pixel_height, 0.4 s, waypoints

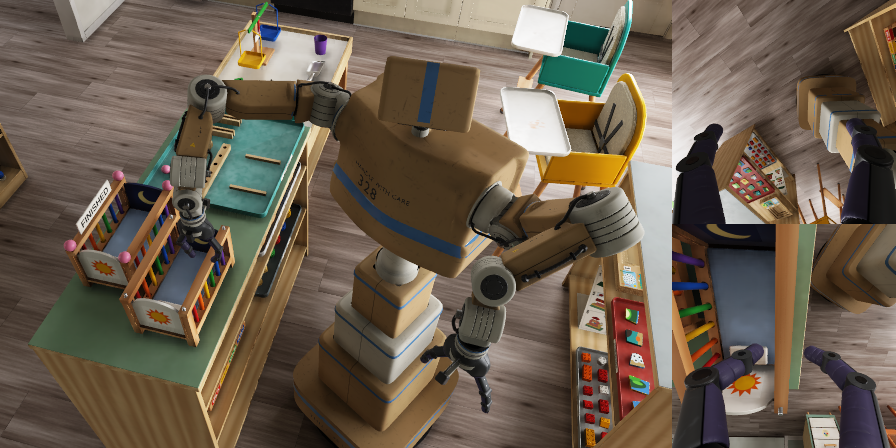R -308 1221 927, 1 100 0, 97 -1 -24, 42, tips 0 -30 146, 0 29 147. L 274 1063 507, 0 100 0, -72 0 69, 126, tips 0 75 146, 0 -74 147. Base. Camera 1439, 3 76 65, 100 -4 0

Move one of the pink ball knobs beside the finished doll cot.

R202255218500500500501i500501501 L455382375500500500500 B472476531
